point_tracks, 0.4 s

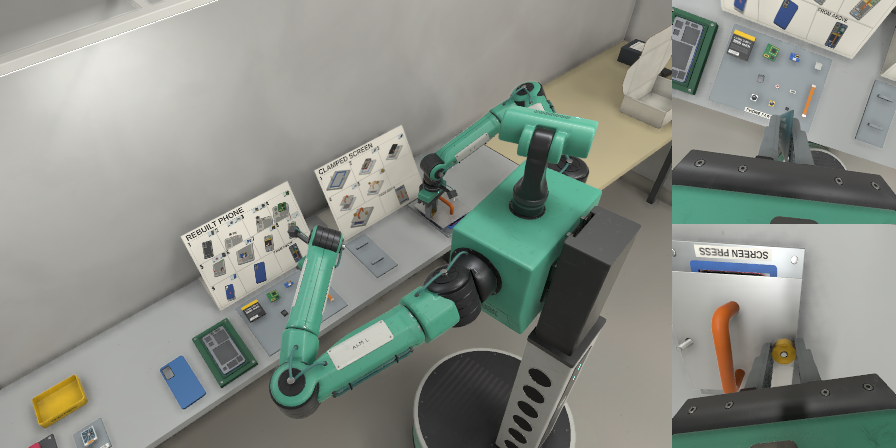R 345 -45 1850, 10 70 71, -65 58 -49, 27. L -69 137 1455, -21 45 87, 71 -55 45, 11. Base. Camera 1357, -9 -70 -71
0: (431.5, 185.8, 1.765)
1: (433.8, 207.0, 1.861)
2: (426.6, 214.3, 1.838)
10: (318.2, 254.4, 1.351)
11: (314.8, 267.9, 1.462)
12: (306.8, 274.3, 1.448)
base: (0.000, 0.000, 0.000)

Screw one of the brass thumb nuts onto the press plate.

0: (431.3, 185.5, 1.766)
1: (432.9, 210.1, 1.850)
2: (427.3, 210.3, 1.852)
10: (318.1, 254.3, 1.351)
11: (314.5, 267.9, 1.462)
12: (306.9, 274.1, 1.448)
